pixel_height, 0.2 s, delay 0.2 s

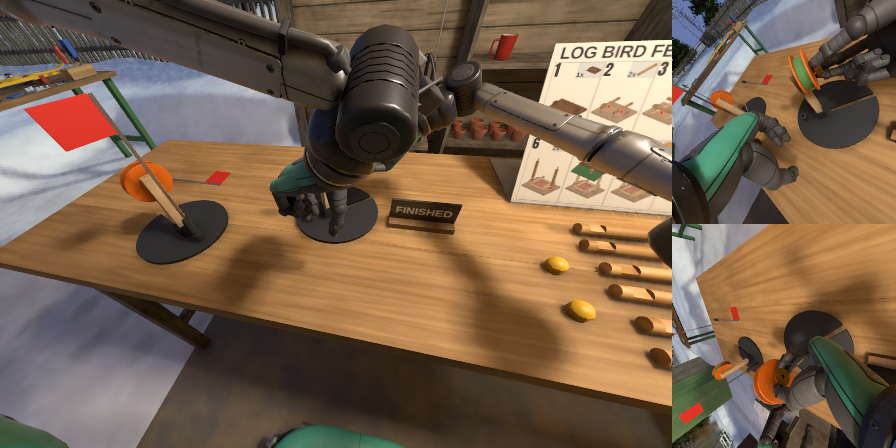R 0 209 390, -92 -1 -40, -19 89 41, 19, tips 14 30 124, 22 64 125, 7 64 124, -10 43 56, -22 42 51. L -37 245 246, 0 100 0, 69 0 -72, 39, tips 15 -20 125, 24 -73 125, 6 -73 126, -10 -40 66, -22 -39 59. Base. Head 11 30. Camera 357, -4 72 69, 100 6 0

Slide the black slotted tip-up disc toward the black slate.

R342155138498500499485t504526490i498483494m499490496r500500500l500500501 L320219112500500500501t500500500i500500500m500500500r500501500l500500500 B500500500 E499500
